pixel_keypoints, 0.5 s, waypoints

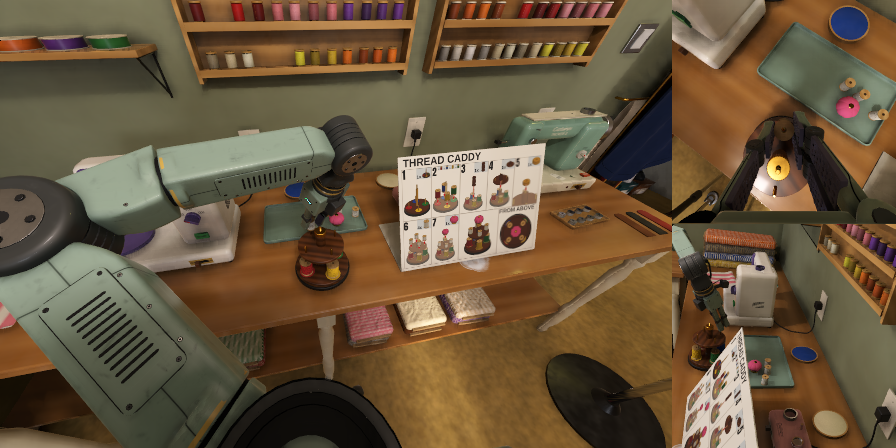R -61 -10 575, -31 45 84, 70 -49 52, 22. Base. Camera 537, 0 -73 -68

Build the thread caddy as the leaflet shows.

R487464531472505536478499515 B500500500
